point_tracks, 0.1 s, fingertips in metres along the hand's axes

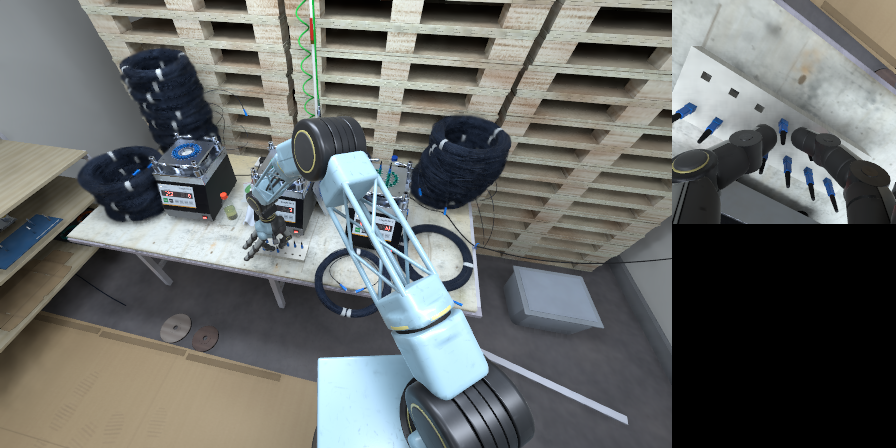R -250 92 1133, 1 65 76, -94 25 -21, 13, tips 0 -19 175, 30 123 158, 0 17 178, -30 122 160. Base. Head -2 50. Camera 988, 0 -65 -76
0: (270.0, 226.6, 1.043)
1: (279.2, 244.0, 1.137)
2: (271.5, 246.1, 1.130)
3 thumb: (0.000, -0.019, 0.175)
4 index: (0.030, 0.123, 0.158)
5 middle: (0.000, 0.017, 0.178)
6 ring: (-0.030, 0.122, 0.160)
base: (0.000, 0.000, 0.000)
head: (-0.036, 0.865)

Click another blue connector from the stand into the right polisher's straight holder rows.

0: (269.9, 226.7, 1.042)
1: (278.7, 244.3, 1.136)
2: (271.9, 246.1, 1.130)
3 thumb: (0.000, -0.017, 0.175)
4 index: (0.030, 0.126, 0.156)
5 middle: (0.000, 0.014, 0.178)
6 ring: (-0.030, 0.125, 0.157)
